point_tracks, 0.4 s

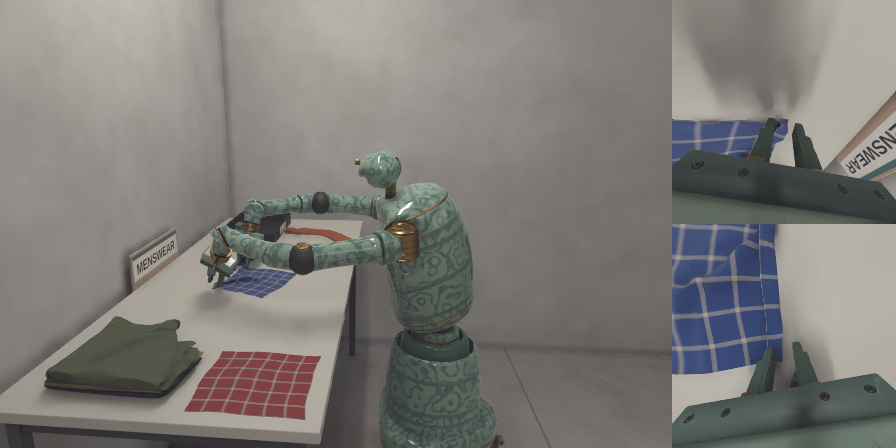R -361 148 1928, -20 98 -7, -98 -19 11, 25. L -413 195 1695, -28 73 62, -89 -45 12, 25. Base. Camera 1436, 0 -97 -25
0: (248.5, 230.8, 1.936)
1: (247.5, 262.2, 1.926)
2: (236.5, 259.9, 1.931)
10: (219.0, 255.8, 1.620)
11: (208.5, 276.9, 1.698)
12: (219.8, 283.0, 1.692)
base: (0.000, 0.000, 0.000)

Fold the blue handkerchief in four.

0: (249.2, 218.7, 1.926)
1: (248.4, 250.5, 1.919)
2: (235.5, 247.3, 1.925)
10: (219.8, 243.4, 1.595)
11: (207.7, 266.2, 1.669)
12: (221.3, 273.2, 1.662)
